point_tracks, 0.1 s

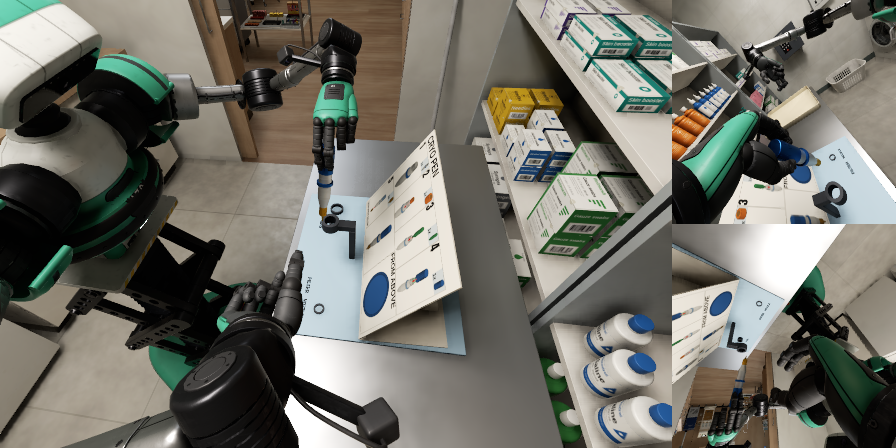R -58 62 395, 14 -65 75, -40 66 64, 34, tips 15 22 124, 24 71 125, 6 71 125, -10 40 66, -22 39 60. L -18 -122 592, -1 85 53, 9 -52 85, 20, tips 15 -29 125, 24 -64 125, 6 -64 126, -10 -43 56, -22 -42 51. Base. Camera 704, -3 -64 -77
0: (259.5, 365.0, 0.305)
1: (296.3, 259.1, 0.378)
2: (283.4, 282.8, 0.412)
3: (0.015, 0.022, 0.124)
4: (0.024, 0.071, 0.125)
5: (0.006, 0.071, 0.125)
6: (-0.010, 0.040, 0.066)
7: (-0.022, 0.039, 0.060)
10: (324.9, 91.4, 0.529)
11: (326.8, 155.4, 0.609)
12: (324.4, 162.8, 0.575)
13: (0.015, -0.029, 0.125)
14: (0.024, -0.064, 0.125)
15: (0.006, -0.064, 0.126)
16: (-0.010, -0.043, 0.056)
17: (-0.022, -0.042, 0.051)
base: (0.000, 0.000, 0.000)

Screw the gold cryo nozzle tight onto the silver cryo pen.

0: (259.4, 365.1, 0.305)
1: (296.3, 259.1, 0.377)
2: (283.3, 282.9, 0.412)
3: (0.015, 0.022, 0.125)
5: (0.006, 0.070, 0.125)
7: (-0.022, 0.040, 0.060)
10: (322.5, 102.2, 0.524)
11: (324.8, 160.5, 0.614)
12: (325.5, 167.3, 0.596)
13: (0.019, -0.060, 0.113)
14: (0.021, -0.047, 0.119)
15: (0.006, -0.050, 0.120)
17: (-0.021, -0.042, 0.051)
